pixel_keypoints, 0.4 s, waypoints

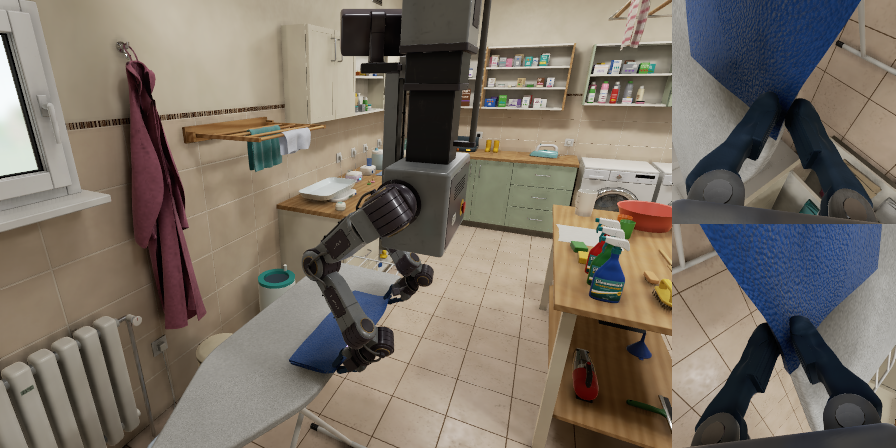R 197 279 1439, -62 56 55, -64 -77 7, 4. L 9 406 1099, -62 56 55, 64 77 -7, 4. Base. Camera 1664, -1 -94 -35

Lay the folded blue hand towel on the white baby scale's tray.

R561550494544582493542579493 L513637492493676490490670491 B500500500
